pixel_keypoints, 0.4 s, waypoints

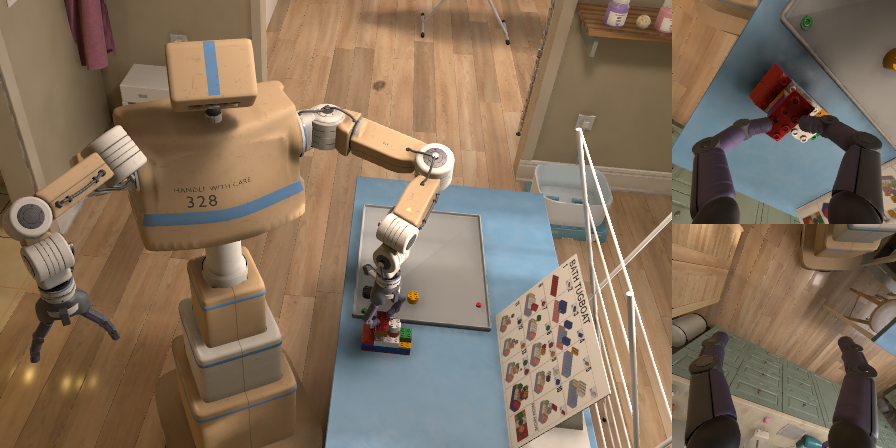R -499 232 1316, -5 75 66, 92 -23 33, 126, tips 0 -74 146, 0 74 147. L 119 248 1762, -4 75 66, 77 -39 50, 27, tips 0 24 129, 0 -20 129. Base. Camera 1431, 5 -75 -66

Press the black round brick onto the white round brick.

R227615500i500500500 L548581504552623505535637503t500502501i500496500 B500500500
